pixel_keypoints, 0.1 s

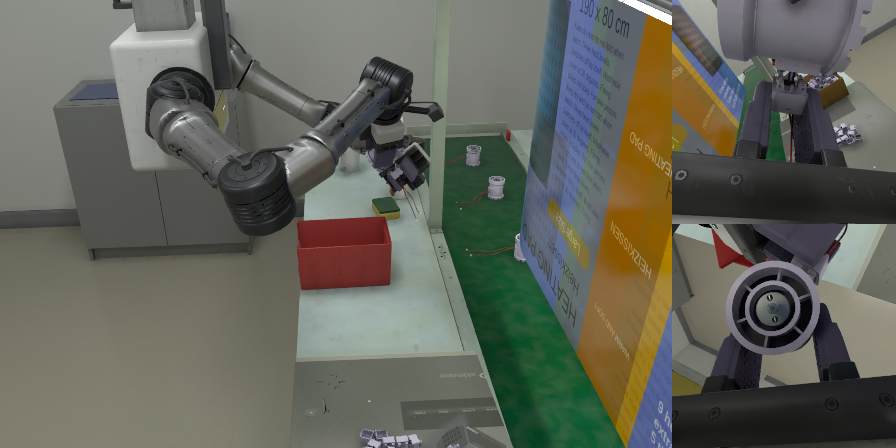R 83 -140 1328, -2 61 80, 31 76 -57, 41. L 130 -94 1361, -19 33 -92, -74 57 35, 21. Base. Camera 1712, -4 -88 -47

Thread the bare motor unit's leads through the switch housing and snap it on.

R546322500537377498546405502 L570406500560432497568424503 B500500500
